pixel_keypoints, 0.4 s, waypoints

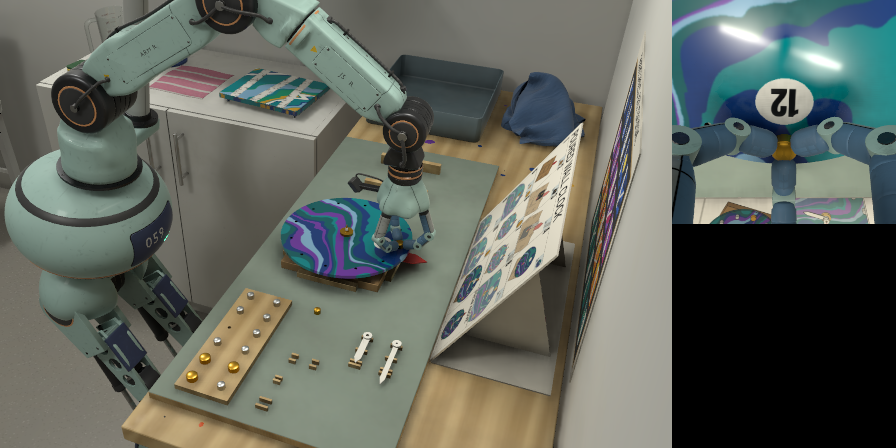R 118 41 1291, -1 82 58, 77 -36 52, 12, tips 0 -14 132, 13 7 132, -12 7 132. Base. Camera 836, 2 -82 -58

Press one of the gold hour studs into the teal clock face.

R565450502558534504565529499t500517487i478486479m521488480
